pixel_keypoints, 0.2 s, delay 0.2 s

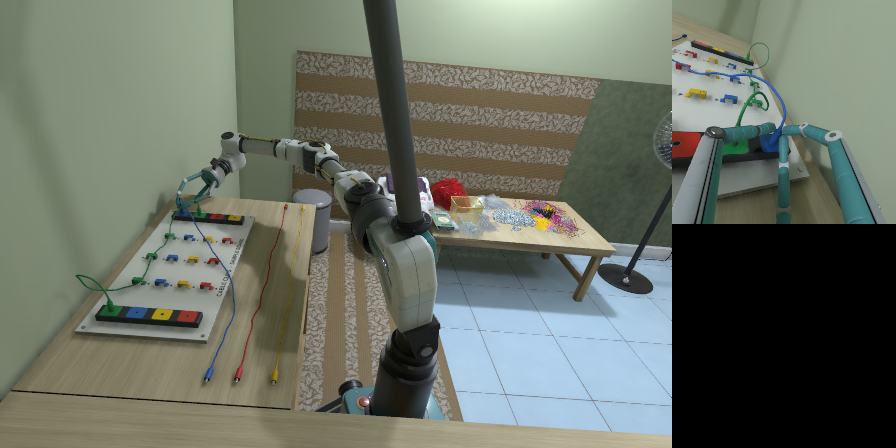R -530 -66 1391, -48 65 -59, -86 -23 46, 11, tips 0 -21 199, 6 0 199, -7 4 199. Base. Camera 732, 8 -87 -49

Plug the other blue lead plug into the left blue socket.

R376410502357440500349437504t500500501i509509500m491505500 B500500500
